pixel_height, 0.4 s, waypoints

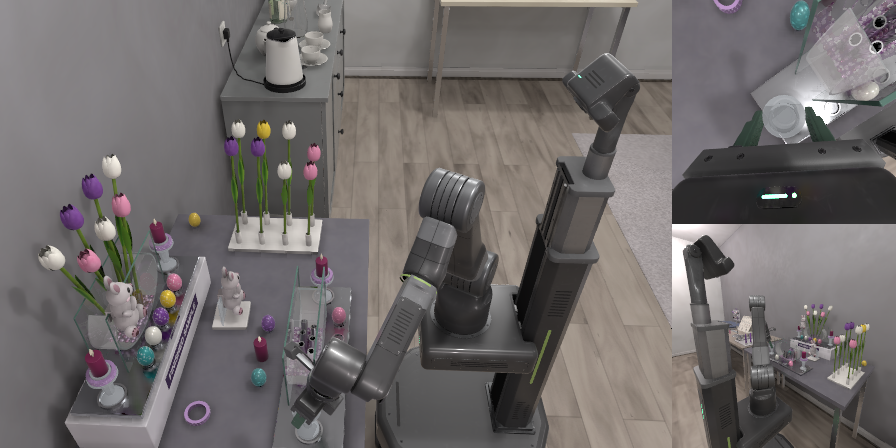R -74 1023 630, -29 94 18, 55 1 83, 59. Base. Camera 1123, -1 64 77, 100 1 0

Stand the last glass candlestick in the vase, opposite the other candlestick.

R307410093501500500513 B500500500
